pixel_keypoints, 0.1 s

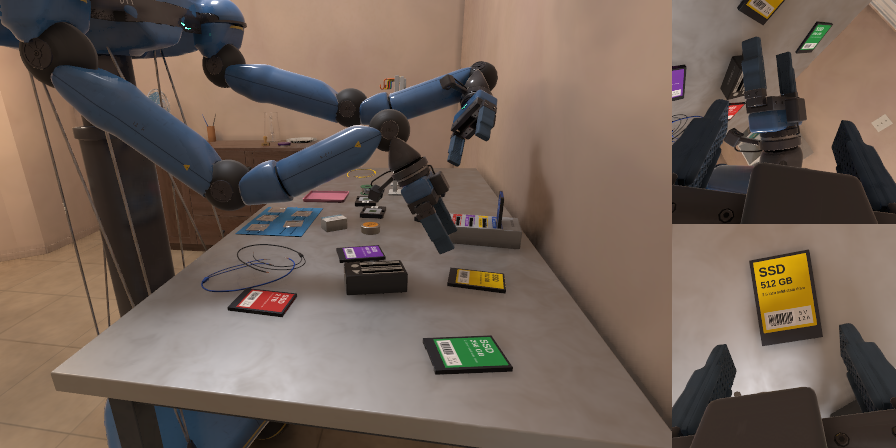R 207 23 738, 50 86 12, -33 31 -89, 86. L 275 -161 819, -30 82 -49, 33 -40 -86, 86. Base. Camera 349, -3 -95 -32

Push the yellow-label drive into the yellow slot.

R590457499622525498619556498 L637326500 B500500500
